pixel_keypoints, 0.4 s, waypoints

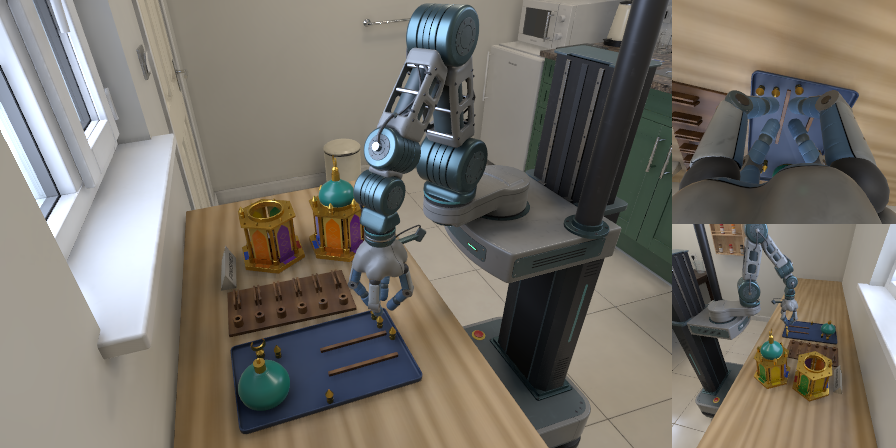R 94 163 917, 6 84 54, -29 53 -80, 25, tips 0 -22 158, 22 0 157, 0 22 158, -22 0 157. Base. Camera 730, -7 -84 -54

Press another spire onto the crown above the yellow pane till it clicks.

R556573498556630496554649501t500501500i501500501m500500500r499500501 B500500500
